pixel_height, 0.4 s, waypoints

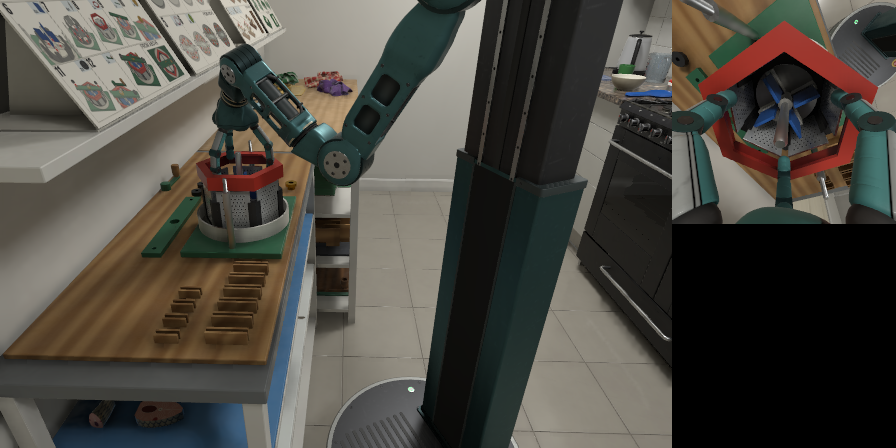R -220 352 953, -4 100 6, 47 7 -88, 121, tips 0 -68 153, 60 35 155, -59 34 154. Base. Camera 527, 0 47 88, 100 0 0

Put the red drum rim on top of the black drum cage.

R238164173500500500527t500471491i542524475m458524475 B500500500
